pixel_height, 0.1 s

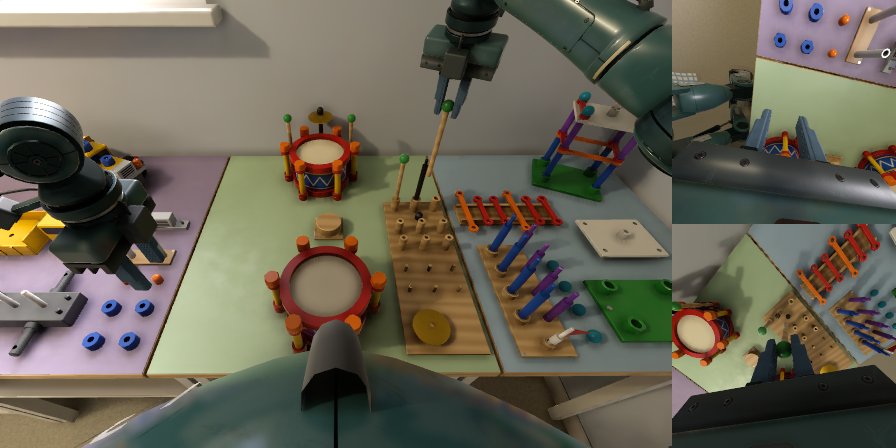R 200 259 513, 7 99 13, 87 0 -50, 20. L -269 359 237, 0 100 0, 2 0 100, 36. Base. Head 0 48. Camera 547, 0 74 67, 100 0 0

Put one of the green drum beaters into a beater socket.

R425114291499500500490 L146268189
